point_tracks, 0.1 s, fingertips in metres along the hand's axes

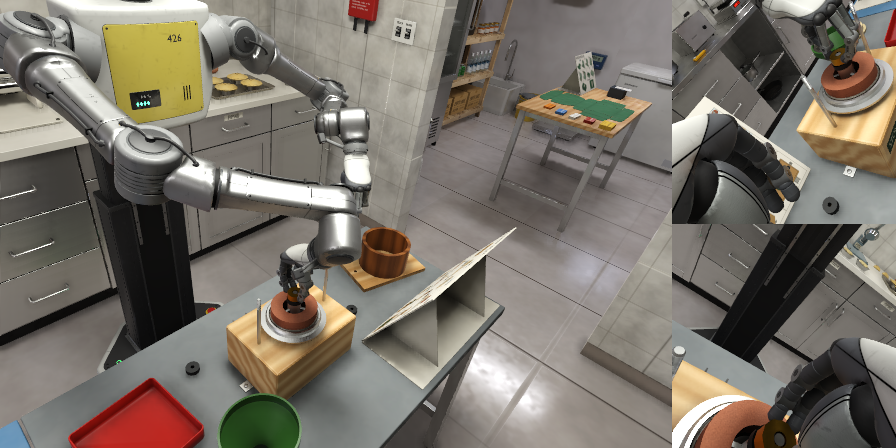R -89 148 936, -8 82 57, -61 -49 62, 25, tips 15 31 134, 26 73 135, 7 73 135, -11 47 60. L 34 -37 1141, -10 82 56, -20 -57 80, 25, tips 15 -30 134, 25 -71 135, 7 -71 135, -11 -44 71. Base. Camera 865, 10 -83 -56
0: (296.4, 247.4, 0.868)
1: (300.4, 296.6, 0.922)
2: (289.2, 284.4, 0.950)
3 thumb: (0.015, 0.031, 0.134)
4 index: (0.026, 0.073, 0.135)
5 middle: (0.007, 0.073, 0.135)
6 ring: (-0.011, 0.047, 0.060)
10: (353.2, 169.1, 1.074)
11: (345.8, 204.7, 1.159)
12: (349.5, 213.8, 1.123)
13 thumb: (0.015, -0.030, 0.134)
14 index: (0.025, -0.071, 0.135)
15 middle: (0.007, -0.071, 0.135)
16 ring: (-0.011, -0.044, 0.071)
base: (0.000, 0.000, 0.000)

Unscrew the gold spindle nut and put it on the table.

0: (297.9, 246.4, 0.869)
1: (300.0, 293.4, 0.928)
2: (290.5, 286.2, 0.944)
3 thumb: (0.016, 0.052, 0.128)
4 index: (0.024, 0.061, 0.132)
5 middle: (0.007, 0.062, 0.131)
10: (353.2, 169.1, 1.074)
11: (345.7, 204.7, 1.159)
12: (349.5, 213.8, 1.123)
